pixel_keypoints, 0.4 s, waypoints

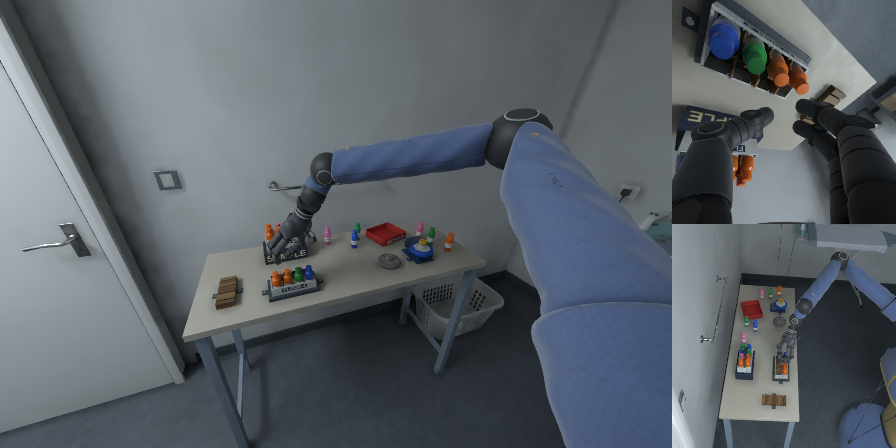R -187 110 796, -45 76 47, -63 11 -77, 26, tips 0 -25 176, 15 24 178, -15 23 178. Base. Head -19 26. Camera 599, 0 -90 -44

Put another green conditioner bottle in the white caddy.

R486487608481519612469521617t500500500i500500501m500500500 B500500500
